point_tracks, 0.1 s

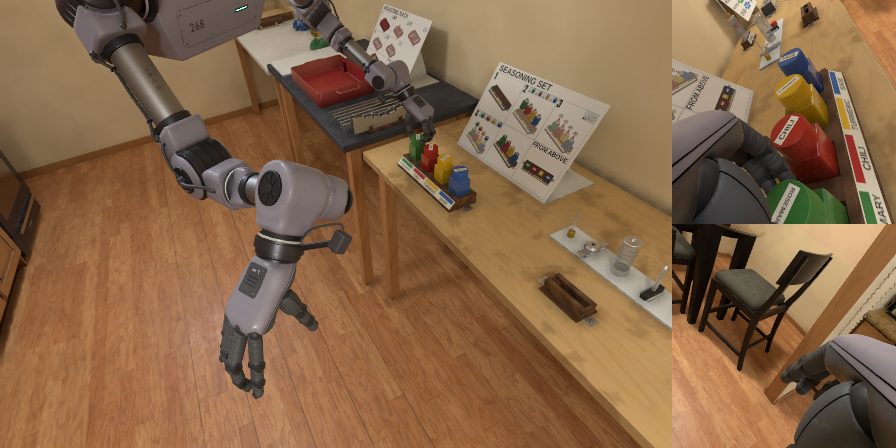R -72 177 560, 21 81 55, -63 54 -56, 96, tips 15 -12 123, 26 105 124, 5 106 125, -16 106 122, -40 102 103. L 277 -286 1371, 13 76 64, -70 -39 60, 37, tips 14 -18 124, 23 -71 125, 5 -69 125, -12 -41 58, -27 -39 53. Base. Camera 809, -13 -75 -64
0: (254.8, 288.8, 0.494)
1: (310.3, 323.4, 0.593)
2: (250.7, 384.4, 0.528)
3: (0.015, -0.012, 0.123)
4: (0.026, 0.105, 0.124)
5: (0.005, 0.106, 0.125)
6: (-0.016, 0.106, 0.122)
7: (-0.040, 0.102, 0.103)
10: (417.5, 103.7, 1.294)
11: (410.9, 135.3, 1.388)
12: (424.7, 139.7, 1.354)
13: (0.014, -0.018, 0.124)
14: (0.023, -0.071, 0.125)
15: (0.005, -0.069, 0.125)
16: (-0.012, -0.041, 0.058)
17: (-0.027, -0.039, 0.053)
base: (0.000, 0.000, 0.000)

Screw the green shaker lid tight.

0: (254.5, 288.9, 0.494)
1: (310.1, 323.5, 0.593)
2: (250.5, 384.5, 0.528)
10: (417.8, 103.7, 1.294)
11: (413.7, 135.2, 1.386)
12: (421.4, 139.9, 1.356)
13: (0.017, -0.047, 0.117)
14: (0.022, -0.056, 0.121)
15: (0.005, -0.055, 0.120)
16: (-0.011, -0.041, 0.057)
17: (-0.027, -0.039, 0.052)
